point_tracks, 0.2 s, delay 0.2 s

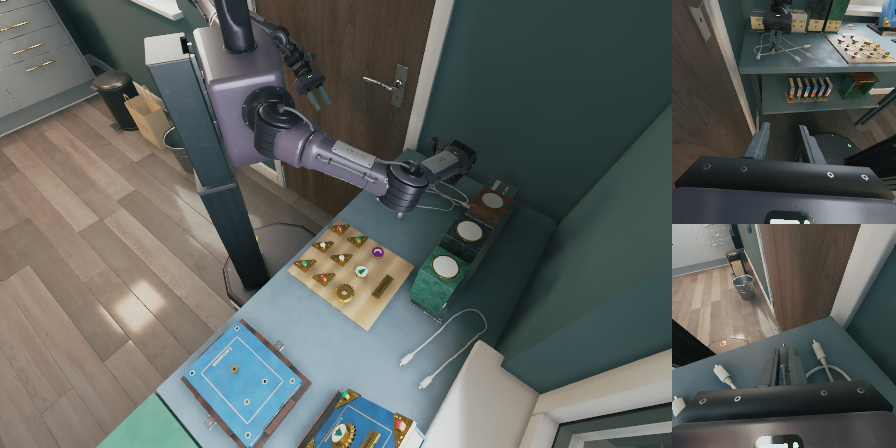R 250 -201 1144, -46 -21 86, 83 -44 34, 12. L -50 -456 1245, 53 84 9, -76 52 -39, 40. Base. Camera 835, 0 -60 -80
0: (430.6, 167.8, 1.040)
1: (402.8, 167.4, 1.138)
2: (409.6, 164.0, 1.149)
10: (305.1, 75.8, 1.234)
11: (315.9, 106.4, 1.233)
12: (328.0, 100.6, 1.256)
base: (0.000, 0.000, 0.000)

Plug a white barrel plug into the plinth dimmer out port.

0: (431.6, 163.1, 1.009)
1: (408.7, 160.3, 1.116)
2: (413.9, 158.8, 1.121)
10: (305.1, 75.7, 1.234)
11: (315.9, 106.5, 1.233)
12: (328.0, 100.6, 1.256)
